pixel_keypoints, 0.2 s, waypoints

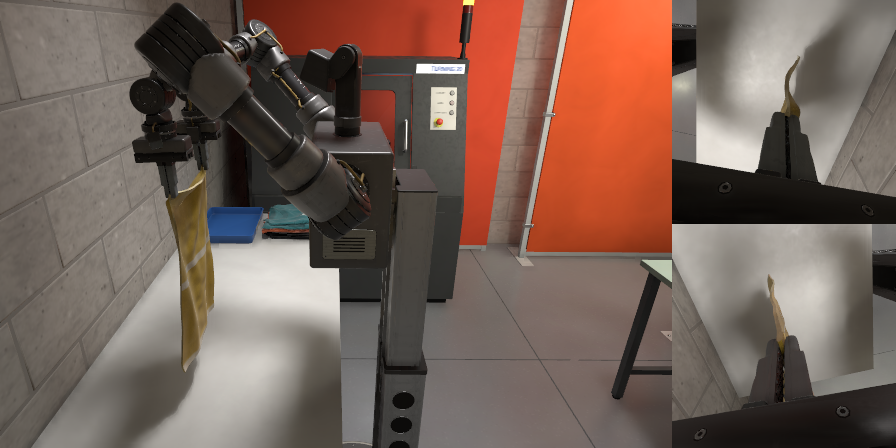R -364 -161 1234, 3 92 39, 100 -3 -2, 4. L -365 -71 1000, 3 92 39, -100 3 2, 1. Base. Camera 934, 1 -92 -39

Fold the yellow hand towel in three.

R370352504376418504381417504 L338373502347453501353452501 B500500500
